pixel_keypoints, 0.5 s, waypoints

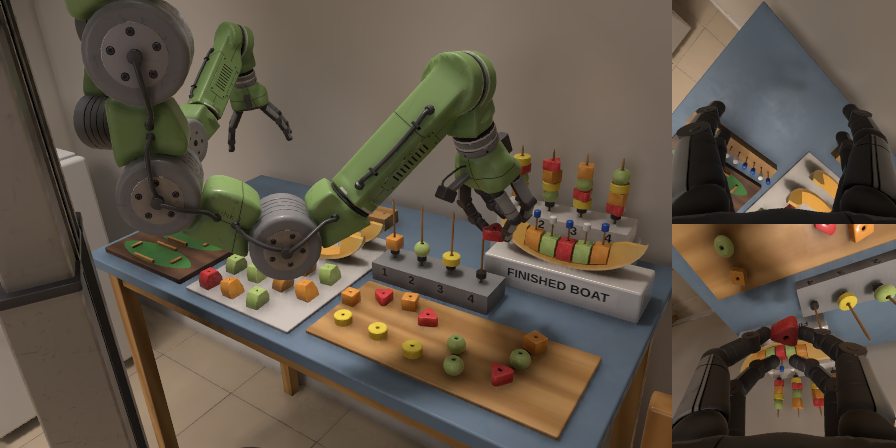R 258 -3 881, 40 71 58, -57 -30 76, 27, tips 19 -21 147, 18 22 146, -18 13 144, -18 -13 144. L -194 -219 1454, 16 79 58, 98 -19 -1, 126, tips 18 74 147, 18 -74 147, -18 -74 147, -18 74 147. Base. Camera 583, -8 -90 -43

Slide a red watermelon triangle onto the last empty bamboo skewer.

R642358556662446571646441552t500506498i502493498m500500500r500500500 L412306500451363500396379500 B500500500
